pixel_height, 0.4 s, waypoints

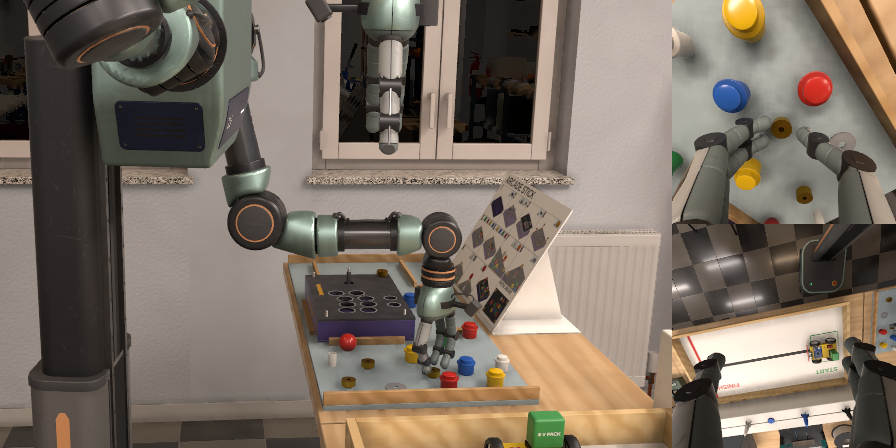R 53 115 904, 0 100 0, 2 0 100, 126, tips 0 -75 146, 12 74 147, -12 74 147. L 188 610 1509, -1 100 0, -59 -1 -81, 28, tips 0 22 145, 12 -22 147, -12 -24 146. Base. Camera 649, 1 23 97, 100 -2 0

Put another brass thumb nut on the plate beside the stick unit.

R385127534500500500500 L431367027500500500488t500494500i500506500m500505500 B500500500
